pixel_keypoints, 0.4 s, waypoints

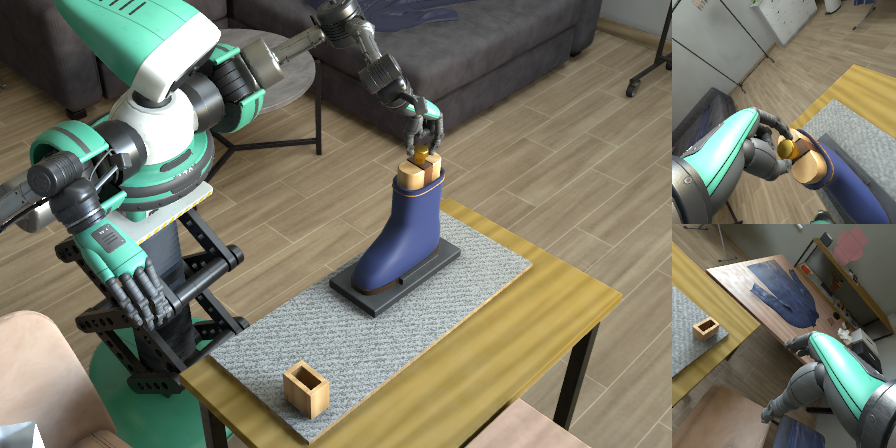R -307 111 1234, 0 78 63, 80 37 -46, 96, tips 15 -12 123, 21 106 124, 4 106 125, -13 107 122, -28 104 102. L 174 -154 1661, -2 79 62, -83 33 -44, 12, tips 7 -28 124, 26 -66 125, 7 -44 69, -10 -41 62, -21 -41 56. Camera 1239, 0 -78 -63

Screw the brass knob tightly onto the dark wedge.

R287517500 L588311500578390501588385499t491496500i507504500m500500499r500500500l500500500
